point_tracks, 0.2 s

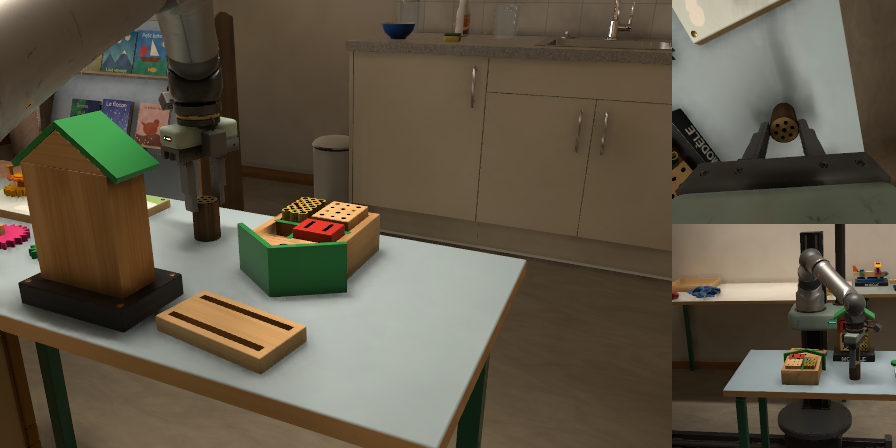R -205 -38 975, 0 93 36, 67 -27 69, 41. Camera 376, 0 -93 -36
0: (197.9, 122.4, 0.932)
1: (188.0, 203.3, 0.954)
2: (219.6, 194.0, 0.996)

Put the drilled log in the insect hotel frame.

0: (197.9, 122.0, 0.932)
1: (198.7, 199.8, 0.968)
2: (209.5, 196.6, 0.982)
